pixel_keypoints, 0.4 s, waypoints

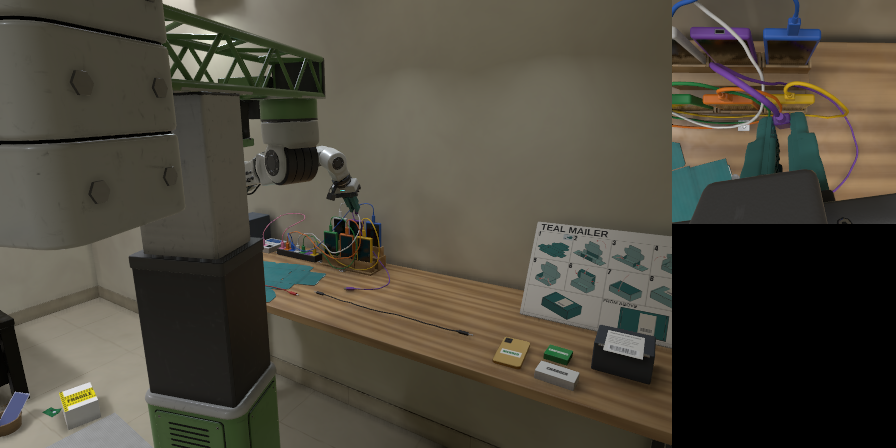R 70 -62 1681, 36 72 60, 88 -5 -47, 12. Base. Camera 626, -3 -97 -25

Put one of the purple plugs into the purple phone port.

R503445553513475554517475557 B500500500
